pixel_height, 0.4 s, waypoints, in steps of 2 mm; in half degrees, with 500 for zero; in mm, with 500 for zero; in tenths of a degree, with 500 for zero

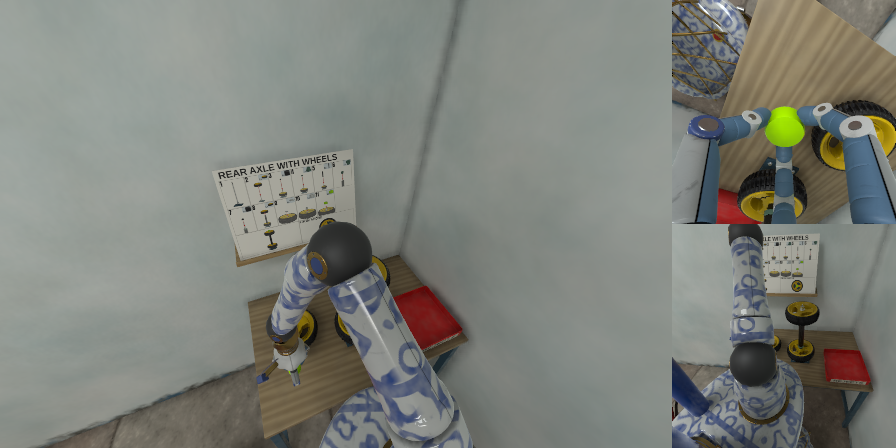R -127 800 289, 1 100 -1, -33 2 94, 30, tips 0 -22 145, 20 11 145, -21 12 145. Base. Camera 1572, 0 63 78, 100 0 0

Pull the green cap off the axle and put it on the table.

R284389343501500501486t500531482i462479469m537479470 B500500500
